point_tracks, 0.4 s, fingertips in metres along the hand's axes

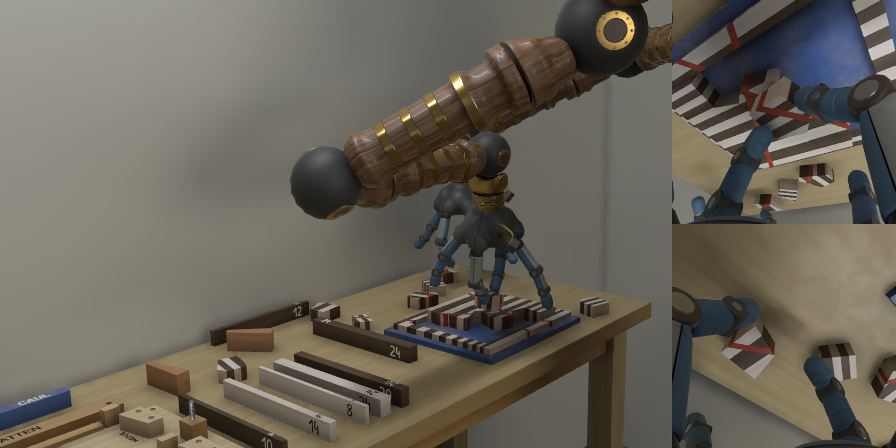R 301 78 2067, 4 98 20, -74 17 -66, 63, tips 0 -41 179, 146 0 158, 0 41 179, -138 0 164. L 300 130 1697, 8 91 40, -51 38 -77, 36, tips 0 26 178, 116 0 177, -1 -29 179, -115 0 177. Base. Camera 590, -4 -98 -21
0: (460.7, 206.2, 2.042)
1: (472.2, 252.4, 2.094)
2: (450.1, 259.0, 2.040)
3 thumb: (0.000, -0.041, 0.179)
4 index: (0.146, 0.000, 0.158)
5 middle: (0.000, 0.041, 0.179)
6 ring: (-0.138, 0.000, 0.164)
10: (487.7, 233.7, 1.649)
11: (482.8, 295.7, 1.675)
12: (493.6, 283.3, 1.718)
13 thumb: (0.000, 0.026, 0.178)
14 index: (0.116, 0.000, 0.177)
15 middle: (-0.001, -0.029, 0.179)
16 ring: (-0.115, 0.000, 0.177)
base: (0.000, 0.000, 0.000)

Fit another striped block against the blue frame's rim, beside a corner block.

0: (461.0, 206.2, 2.041)
1: (472.4, 252.2, 2.094)
2: (450.3, 259.0, 2.039)
4 index: (0.146, 0.000, 0.157)
6 ring: (-0.143, 0.000, 0.160)
10: (521.0, 236.3, 1.676)
11: (518.0, 295.5, 1.709)
12: (528.9, 287.0, 1.735)
13 thumb: (0.000, 0.015, 0.173)
15 middle: (0.001, -0.007, 0.168)
